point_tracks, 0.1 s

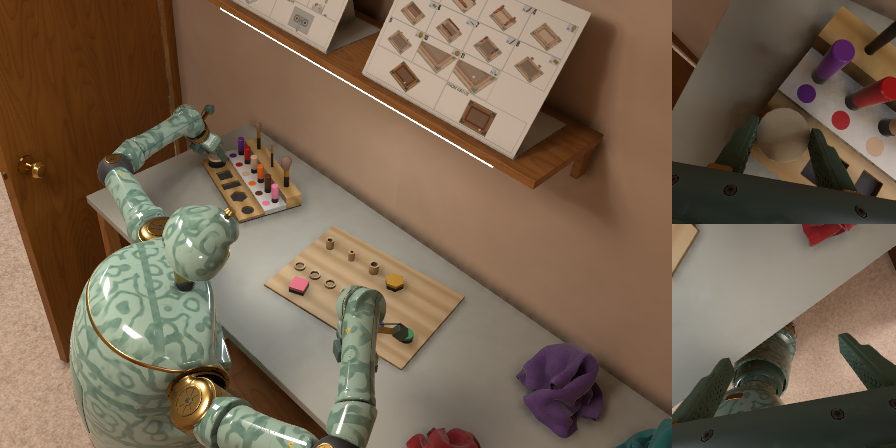R 36 311 1486, -5 75 66, 33 64 -69, 110. L -376 -219 2273, 25 39 89, 81 43 -41, 53. Base. Camera 1413, 5 -75 -66
0: (356.9, 337.2, 1.407)
1: (341.9, 350.8, 1.531)
2: (363.9, 400.6, 1.441)
10: (199.3, 134.0, 2.167)
11: (223.7, 157.6, 2.258)
12: (206.7, 148.6, 2.288)
base: (0.000, 0.000, 0.000)

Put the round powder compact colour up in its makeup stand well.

0: (357.0, 337.3, 1.407)
1: (342.0, 350.8, 1.531)
2: (364.0, 400.7, 1.441)
10: (199.4, 134.1, 2.166)
11: (222.7, 157.1, 2.259)
12: (207.9, 149.3, 2.285)
